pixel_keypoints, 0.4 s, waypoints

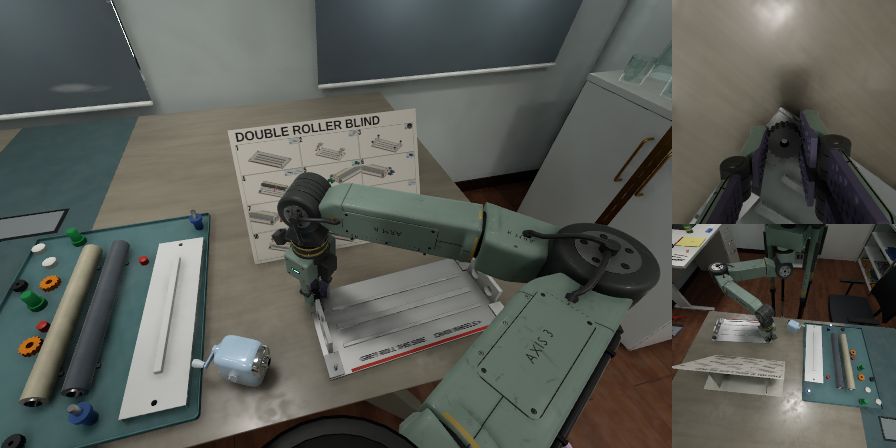R -44 141 659, 0 71 70, 58 -57 58, 23. Base. Head 2 45. Camera 1346, 0 -71 -70

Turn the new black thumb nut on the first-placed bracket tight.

R474545500464601518491600482 B500500500 E501500
